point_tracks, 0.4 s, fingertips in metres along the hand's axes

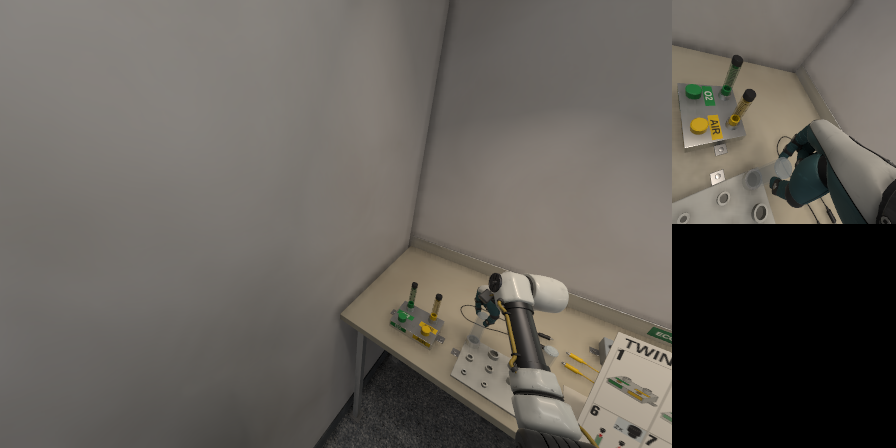R 426 269 719, 1 87 49, -1 -49 87, 13, tips 15 26 124, 16 63 126, 7 44 65, -10 41 58, -21 40 53. Base. Camera 719, 0 -87 -49
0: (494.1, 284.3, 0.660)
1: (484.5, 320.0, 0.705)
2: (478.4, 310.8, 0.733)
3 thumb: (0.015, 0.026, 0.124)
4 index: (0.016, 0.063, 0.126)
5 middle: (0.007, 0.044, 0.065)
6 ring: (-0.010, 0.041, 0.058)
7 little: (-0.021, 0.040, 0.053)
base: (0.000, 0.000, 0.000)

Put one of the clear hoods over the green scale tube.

0: (498.7, 262.2, 0.631)
1: (486.8, 299.1, 0.681)
2: (483.2, 293.7, 0.699)
3 thumb: (0.016, 0.043, 0.119)
4 index: (0.017, 0.046, 0.119)
5 middle: (0.007, 0.045, 0.063)
6 ring: (-0.010, 0.042, 0.056)
7 little: (-0.021, 0.041, 0.052)
